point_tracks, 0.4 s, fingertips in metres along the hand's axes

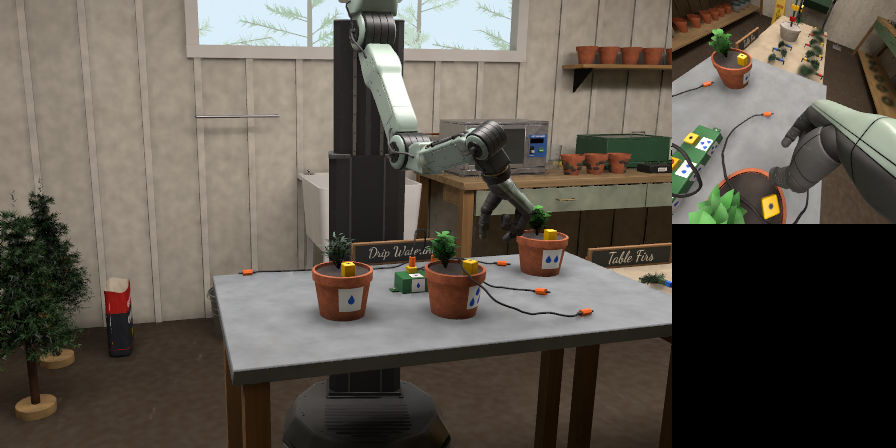R 392 25 1506, -25 86 44, 96 17 20, 24, tips 19 26 149, 19 86 150, 8 52 89, -13 48 79. Base. Camera 543, 0 -98 -21
0: (513.8, 189.8, 1.453)
1: (487.1, 231.8, 1.502)
2: (503.5, 234.8, 1.510)
3 thumb: (0.019, 0.026, 0.149)
4 index: (0.019, 0.086, 0.150)
5 middle: (0.008, 0.052, 0.089)
6 ring: (-0.013, 0.048, 0.079)
base: (0.000, 0.000, 0.000)

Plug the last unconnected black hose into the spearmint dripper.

0: (502.9, 191.1, 1.445)
1: (483.0, 238.4, 1.474)
2: (498.0, 238.5, 1.492)
6 ring: (-0.013, 0.049, 0.079)
